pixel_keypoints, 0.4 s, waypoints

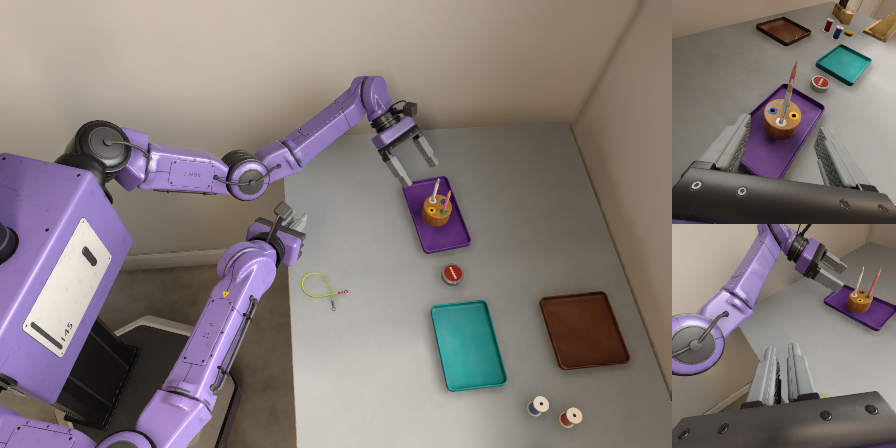R -78 -7 1121, 32 -40 86, 92 34 -19, 14. L 189 -120 1316, 56 82 13, -75 57 -33, 75. Camera 1178, 1 -50 -86

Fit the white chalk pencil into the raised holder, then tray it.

R433533500451489500467498500 L551343494564427494594394494
